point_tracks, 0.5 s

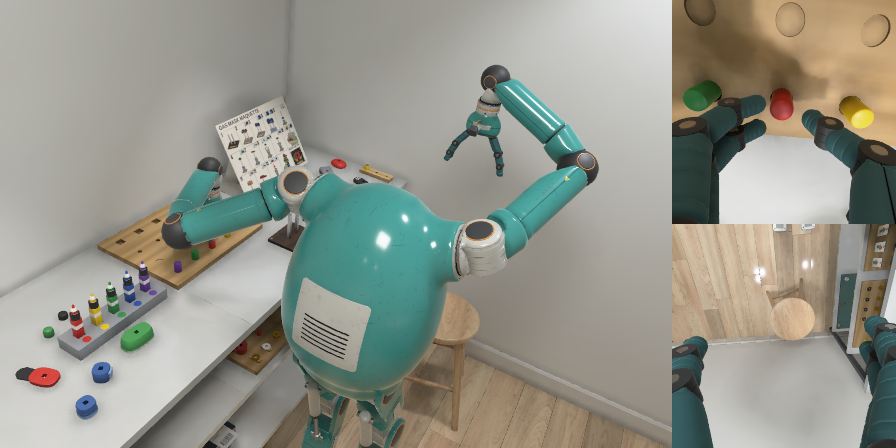R 379 -169 1539, -10 83 55, -85 -36 39, 126, tips 0 -75 146, 12 74 147, -12 74 147. L -399 30 1804, -9 83 55, 45 -46 77, 30, tips 0 24 146, 12 -23 147, -12 -23 147. Base. Camera 1896, 9 -83 -55
0: (483.5, 120.8, 1.473)
1: (498.6, 170.0, 1.510)
2: (448.3, 153.3, 1.568)
3: (0.000, -0.075, 0.146)
4: (0.012, 0.074, 0.147)
5: (-0.012, 0.074, 0.147)
10: (209.9, 200.4, 1.739)
11: (215.6, 228.7, 1.823)
12: (206.1, 235.9, 1.785)
13: (0.000, 0.024, 0.146)
14: (0.012, -0.023, 0.147)
15: (-0.012, -0.023, 0.147)
base: (0.000, 0.000, 0.000)

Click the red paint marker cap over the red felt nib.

0: (483.6, 120.8, 1.473)
1: (498.6, 170.0, 1.510)
2: (448.4, 153.3, 1.568)
10: (210.0, 207.4, 1.751)
11: (215.8, 235.1, 1.836)
12: (206.3, 242.5, 1.797)
